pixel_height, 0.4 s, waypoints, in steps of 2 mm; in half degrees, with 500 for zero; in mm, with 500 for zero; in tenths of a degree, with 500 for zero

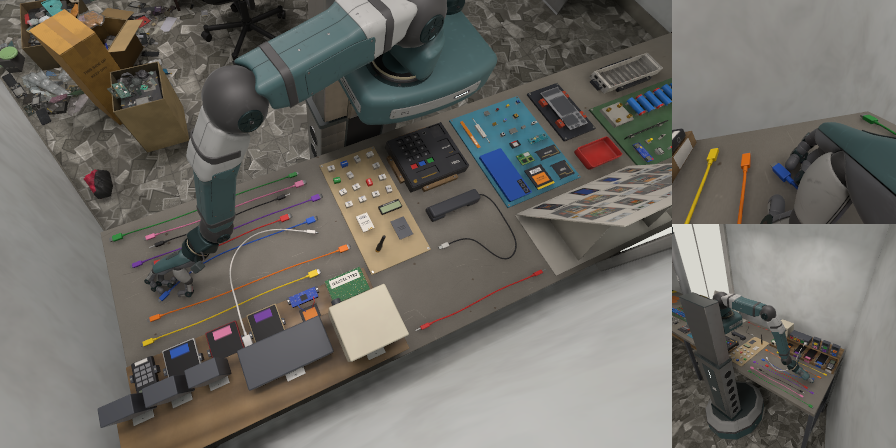R -389 888 159, -11 72 -69, -99 0 15, 21, tips 16 21 106, 17 72 107, 6 43 74. Base. Camera 1690, 3 93 38, 100 -3 0

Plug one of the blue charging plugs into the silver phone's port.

R173297401500500500501t500500500i500501500m501500500 B500500500
